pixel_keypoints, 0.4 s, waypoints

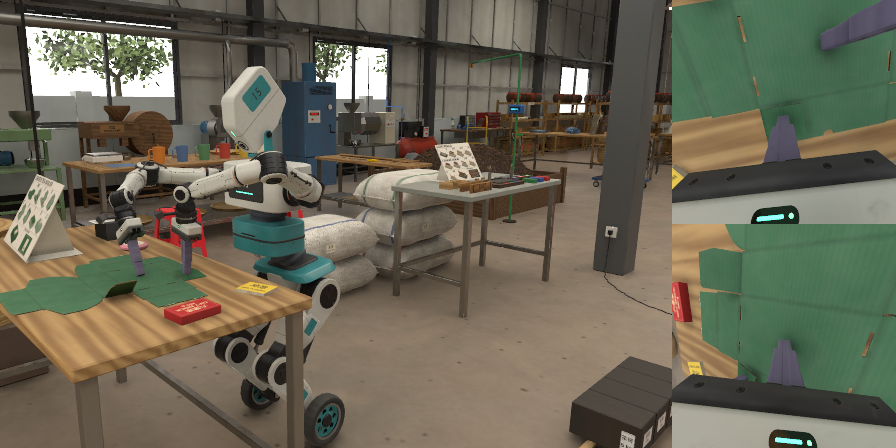R -638 157 1829, 32 93 -20, -56 35 75, 0. L -486 150 1831, -6 96 28, -62 -25 74, 0. Base. Camera 556, 0 -98 -21

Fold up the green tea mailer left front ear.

R297521500307570498304574502 L352504488351556488353559488 B500500500
